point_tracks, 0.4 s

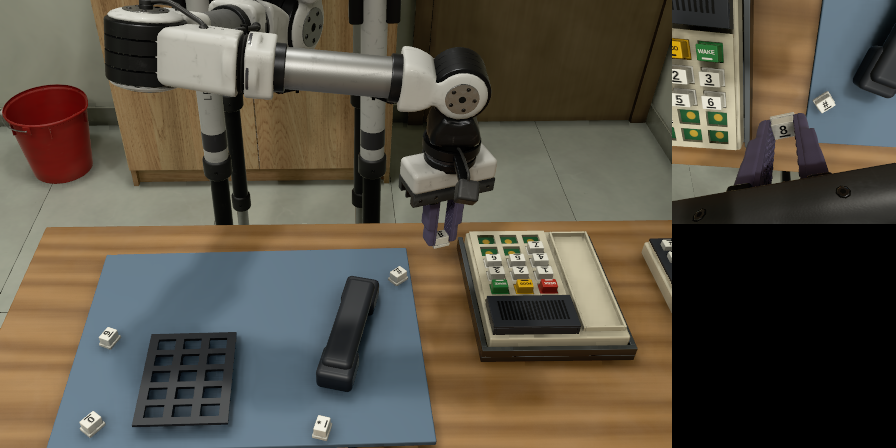R 139 11 971, 0 76 65, -94 21 -25, 19. Base. Camera 725, 0 -77 -64
0: (448.5, 157.5, 0.893)
1: (452.5, 228.4, 0.976)
2: (425.7, 234.6, 0.966)
base: (0.000, 0.000, 0.000)

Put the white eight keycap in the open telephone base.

0: (522.2, 154.4, 0.916)
1: (520.4, 226.7, 0.994)
2: (494.8, 227.8, 0.992)
